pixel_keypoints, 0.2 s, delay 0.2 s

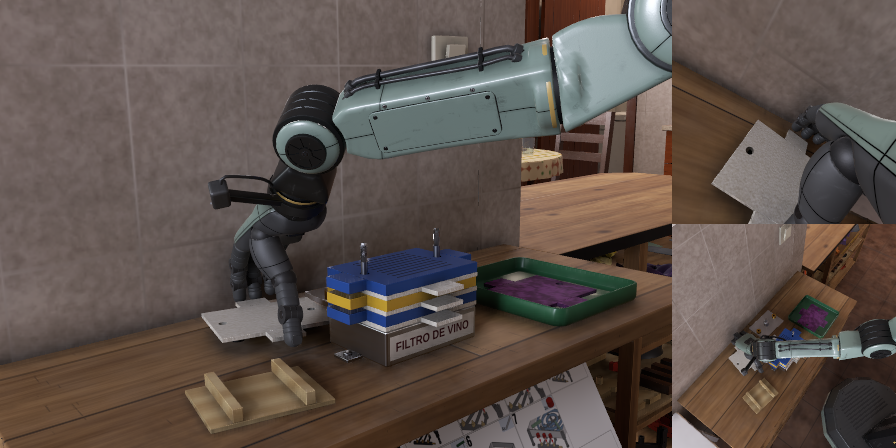R -83 115 815, 3 98 19, -41 -16 90, 115, tips 20 -34 136, 27 145 136, 6 146 136, -16 147 132. Camera 286, -3 -98 -19

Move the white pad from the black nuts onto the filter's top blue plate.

R426495500450668500414619500t500504501i500496503m500497503r500496503
